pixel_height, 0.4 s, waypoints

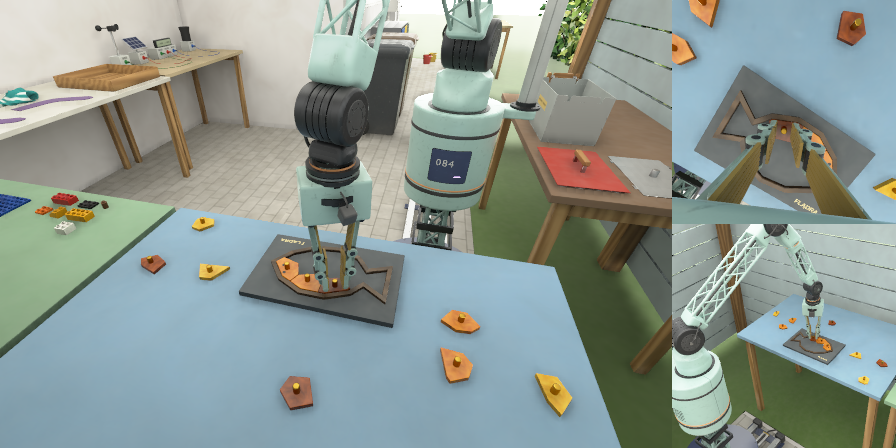R -6 497 510, 0 100 0, -98 0 -18, 28. Base. Camera 546, 0 58 82, 100 1 0

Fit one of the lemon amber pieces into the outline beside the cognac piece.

R330267071 B499500500
